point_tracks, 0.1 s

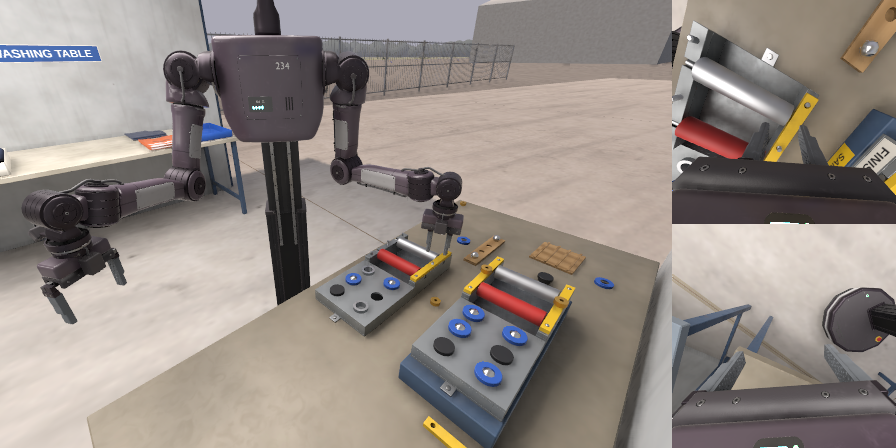R -512 157 662, 1 88 48, 24 -47 85, 110. L 313 77 958, 0 88 48, 93 19 -33, 40. Base. Camera 619, 0 -88 -48
0: (72.7, 249.5, 0.605)
1: (66.1, 318.5, 0.607)
2: (121.2, 277.7, 0.717)
10: (442.6, 213.4, 0.900)
11: (446.1, 250.0, 0.948)
12: (426.0, 245.9, 0.968)
base: (0.000, 0.000, 0.000)

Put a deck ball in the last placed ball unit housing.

0: (72.8, 249.6, 0.605)
1: (66.2, 318.6, 0.607)
2: (121.2, 277.7, 0.717)
10: (460.3, 209.7, 0.921)
11: (463.0, 244.8, 0.973)
12: (443.1, 242.5, 0.985)
